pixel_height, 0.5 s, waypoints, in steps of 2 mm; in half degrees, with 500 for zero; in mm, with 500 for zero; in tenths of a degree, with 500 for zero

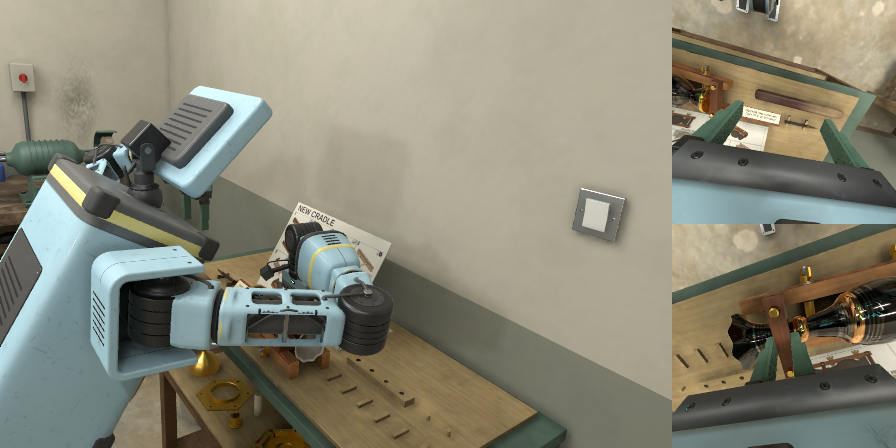R -44 588 1077, 0 100 0, -55 0 83, 19. L -360 450 1363, 1 100 -1, -62 2 78, 104. Base. Camera 1487, 2 30 95, 100 -7 0

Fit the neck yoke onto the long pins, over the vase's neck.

R299321449500500500515
